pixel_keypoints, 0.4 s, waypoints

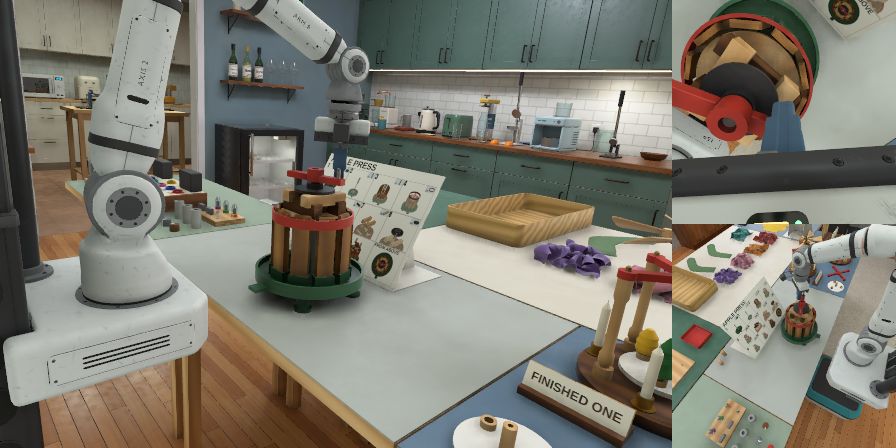R 6 -100 973, -8 96 26, 100 9 -4, 0. Base. Camera 428, 7 -96 -26

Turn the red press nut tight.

R470341456460430454473431461 B500500500
